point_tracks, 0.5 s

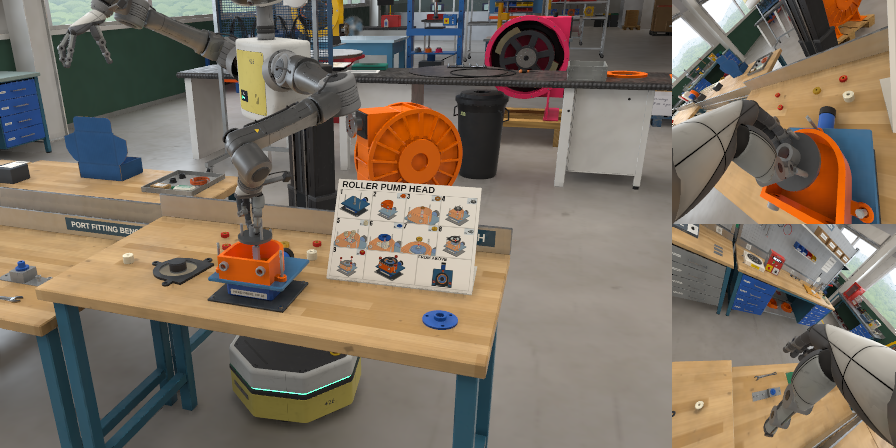R -735 -483 1805, 2 93 36, -84 21 -50, 104, tips 9 -10 133, 25 112 135, 7 113 135, -11 113 131. L -220 8 1651, 2 94 35, 35 32 -88, 23, tips 15 -30 134, 25 -69 135, 6 -69 135, -11 -46 60. Base. Camera 1638, -2 -93 -35
0: (80.7, 17.8, 1.762)
1: (109.0, 58.8, 1.836)
2: (65.5, 62.0, 1.774)
3: (0.009, -0.010, 0.133)
4: (0.025, 0.112, 0.135)
5: (0.007, 0.113, 0.135)
6: (-0.011, 0.113, 0.131)
10: (250.8, 183.6, 1.608)
11: (255.8, 228.5, 1.632)
12: (252.1, 223.3, 1.669)
13: (0.015, -0.030, 0.134)
14: (0.025, -0.069, 0.135)
15: (0.006, -0.069, 0.135)
16: (-0.011, -0.046, 0.060)
base: (0.000, 0.000, 0.000)

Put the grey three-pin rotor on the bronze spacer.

0: (80.7, 17.8, 1.762)
1: (109.0, 58.7, 1.836)
2: (65.6, 62.0, 1.775)
10: (250.7, 185.7, 1.614)
11: (255.6, 229.7, 1.642)
12: (252.7, 226.6, 1.666)
13: (0.017, -0.063, 0.121)
14: (0.023, -0.051, 0.129)
15: (0.006, -0.053, 0.128)
